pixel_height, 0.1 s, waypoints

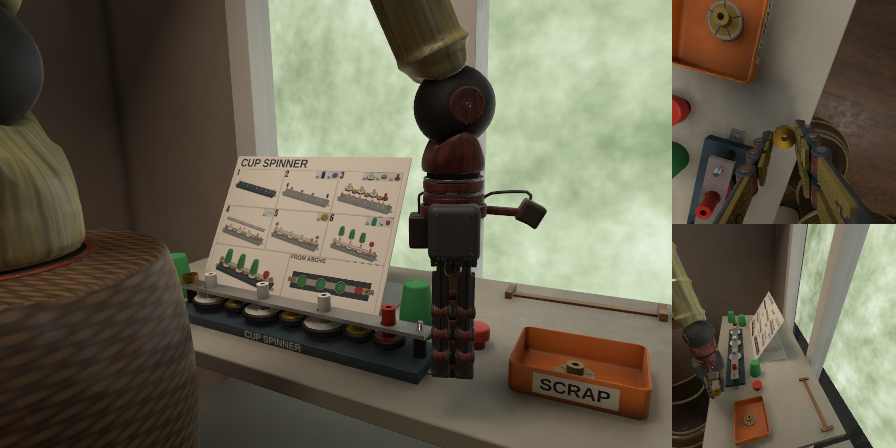R 124 268 517, 0 100 0, -20 0 -98, 27. Camera 338, -1 21 98, 100 4 0

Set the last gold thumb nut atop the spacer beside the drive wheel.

R448312114500503501494
